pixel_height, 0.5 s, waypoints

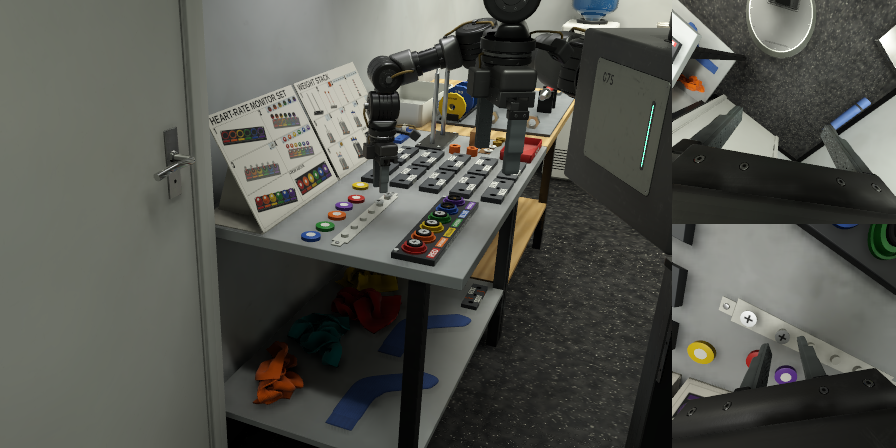R 124 595 1678, 1 100 -1, 28 -1 -96, 37. L 224 271 911, 0 100 0, 11 0 -99, 110. Base. Camera 656, 1 39 92, 100 -2 0

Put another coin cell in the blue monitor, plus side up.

R378197026501500501500 L496150385 B500500500
